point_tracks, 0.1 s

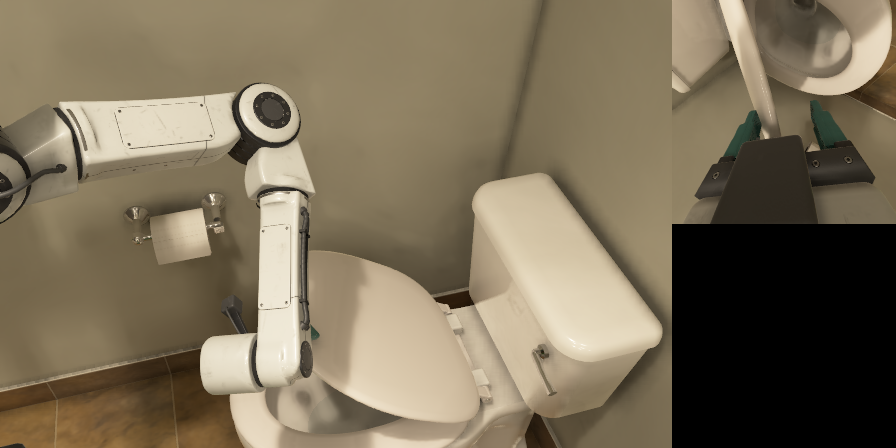R -69 204 1047, 28 10 96, -68 72 12, 72. Camera 1562, -1 -70 -71
0: (264.0, 355.5, 0.933)
1: (311.5, 328.6, 1.042)
2: (273.3, 368.1, 1.053)

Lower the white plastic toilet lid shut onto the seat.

0: (251.1, 372.3, 0.963)
1: (297.6, 346.1, 1.074)
2: (262.2, 386.7, 1.081)
